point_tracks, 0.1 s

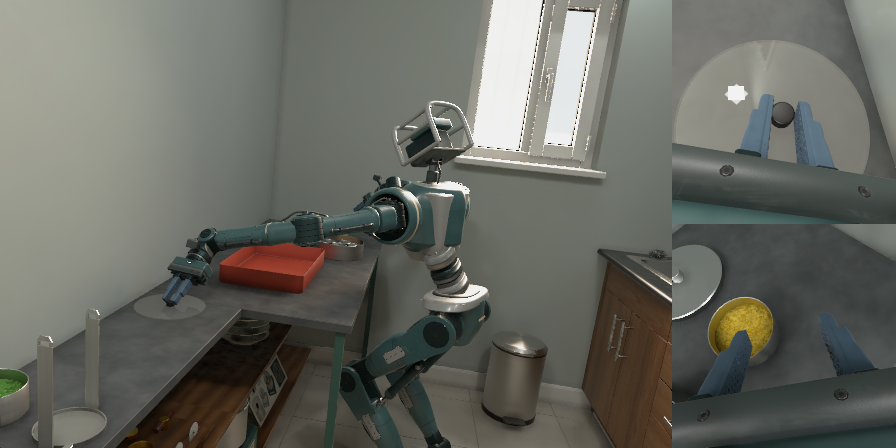R 115 -67 2371, -62 46 64, 68 -9 72, 64. L -443 200 1428, -37 72 -59, -91 -16 38, 21. Base. Camera 545, 10 -98 -20
0: (378.7, 194.7, 2.295)
1: (354.6, 208.7, 2.341)
2: (366.7, 207.3, 2.402)
10: (194.0, 263.1, 1.499)
11: (164.6, 295.6, 1.436)
12: (176.6, 298.8, 1.420)
base: (0.000, 0.000, 0.000)

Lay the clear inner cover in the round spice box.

0: (378.7, 194.7, 2.295)
1: (354.6, 208.6, 2.341)
2: (366.8, 207.3, 2.402)
10: (196.5, 252.2, 1.494)
11: (166.6, 284.0, 1.433)
12: (176.8, 286.9, 1.418)
